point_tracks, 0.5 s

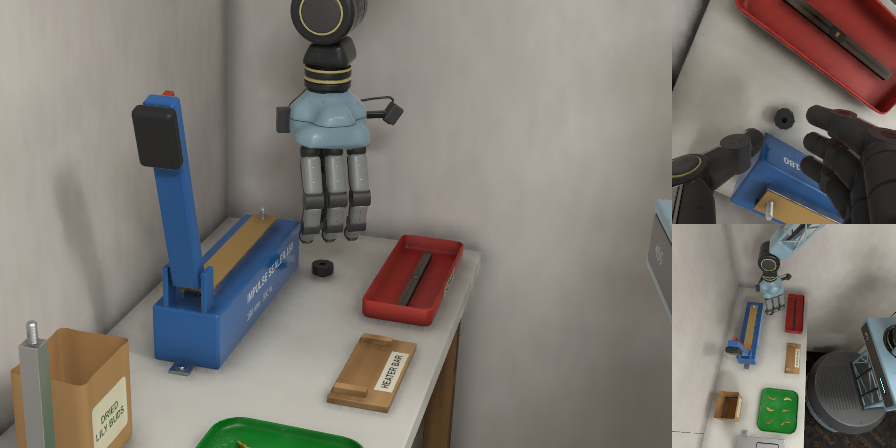R -16 -9 1426, -3 93 37, 26 36 -90, 40, tips 0 -33 175, 30 31 178, 0 31 178, -30 30 178. Base. Camera 1428, 3 -93 -37
0: (325.3, 128.8, 1.382)
1: (317.4, 208.0, 1.453)
2: (328.6, 224.2, 1.399)
3: (0.000, -0.033, 0.175)
4: (0.030, 0.031, 0.178)
5: (0.000, 0.031, 0.178)
6: (-0.030, 0.030, 0.178)
base: (0.000, 0.000, 0.000)

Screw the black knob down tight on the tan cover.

0: (325.3, 137.4, 1.387)
1: (314.5, 216.2, 1.456)
2: (331.7, 232.1, 1.405)
3: (0.000, -0.034, 0.176)
6: (-0.030, 0.031, 0.178)
